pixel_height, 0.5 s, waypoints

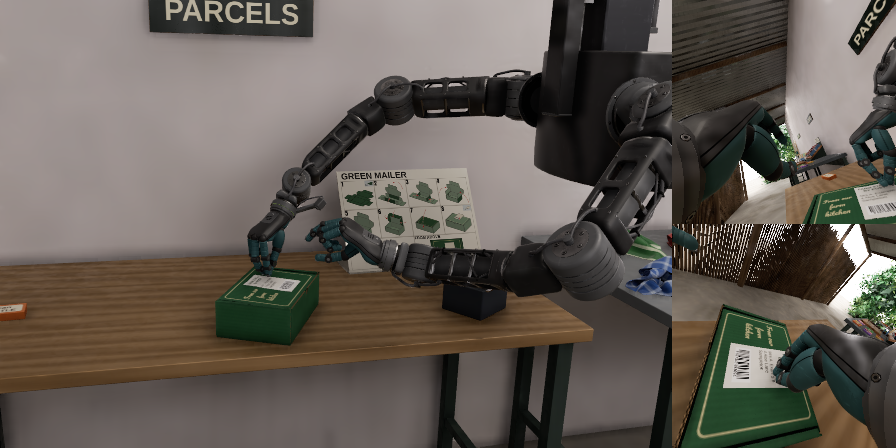R -149 494 1462, -3 99 -14, -63 -13 -76, 0, tips 16 43 123, 24 50 125, 7 49 124, -10 40 59. L -31 389 1306, -89 40 21, 43 90 10, 19, tips 15 -23 124, 15 -70 125, 6 -44 74, -10 -41 66. Base. Camera 597, 1 25 97, 100 -3 0

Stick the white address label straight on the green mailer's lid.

R261272095500500500500t501509497i498494497m499496498r500501498 L315246208500500500501t500500500i500500500m500500500r500500500 B500500500
